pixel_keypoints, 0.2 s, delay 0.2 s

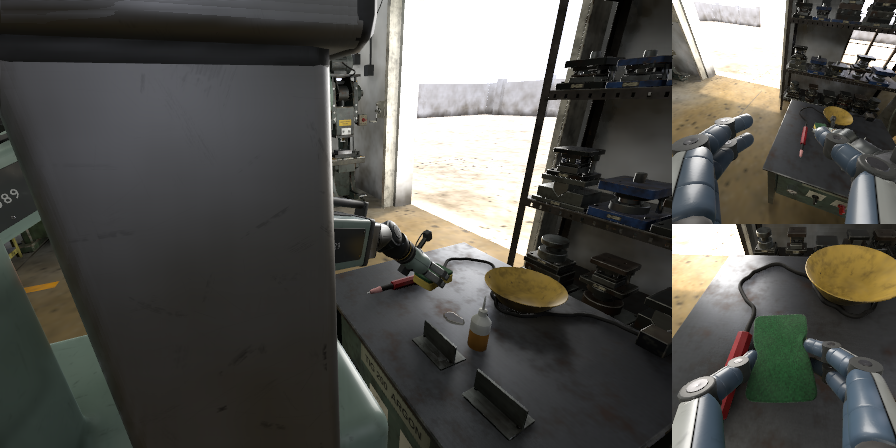R 266 140 868, 63 46 63, 55 30 -78, 48, tips 0 -35 146, 12 30 147, -12 31 147. L -152 -175 716, 75 10 65, 62 24 -75, 68, tips 0 43 146, 12 -42 147, -12 -42 147. Camera 540, -3 -93 -37

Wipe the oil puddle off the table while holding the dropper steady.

R571542528594566496603580506t500508499i500495499m500493499 L426332429488363431464360444t500500500i500500500m500500500
